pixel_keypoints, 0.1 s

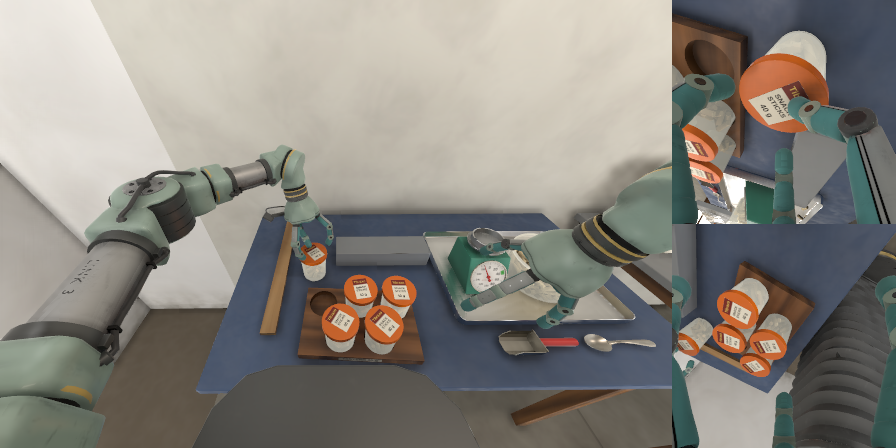R 291 116 397, -22 59 78, -13 77 -62, 142, tips 0 -83 146, 71 41 147, -71 41 146. L -74 61 653, 18 87 46, -61 -26 74, 59, tips 0 12 147, 44 -25 147, -44 -25 147. Base. Head 0 40. Camera 1368, 0 -76 -65

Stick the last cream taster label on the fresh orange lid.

R731549500t500500500i500500500m500500500 L465479508467527512483543503t500500500i500500500m500500500 B500500500 E500500
